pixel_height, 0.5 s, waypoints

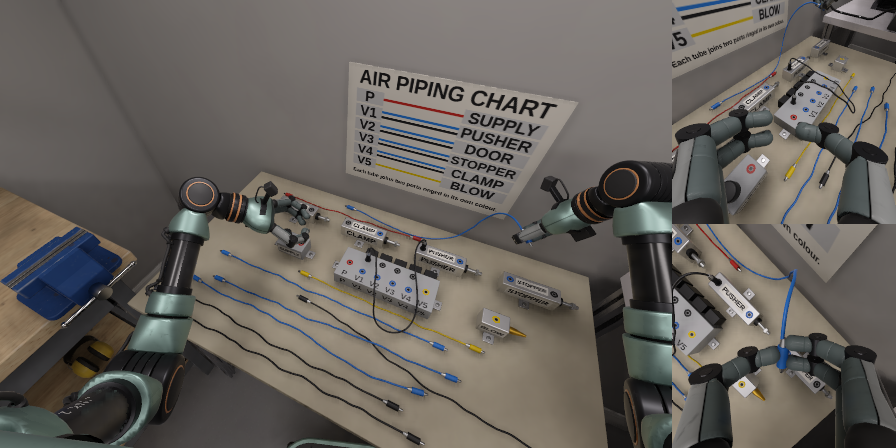R 416 501 403, -14 93 34, 92 -1 40, 4, tips 0 -12 129, 12 9 131, -12 9 131. L -64 503 436, 85 50 14, 17 0 -99, 22, tips 0 20 129, 12 -19 131, -12 -19 131. Base. Camera 675, 0 75 66, 100 0 0

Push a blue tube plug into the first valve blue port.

R505241172517528506496t500511493i500490494m500489493 L307225172500500500501t500500500i500500500m500500500 B500500500
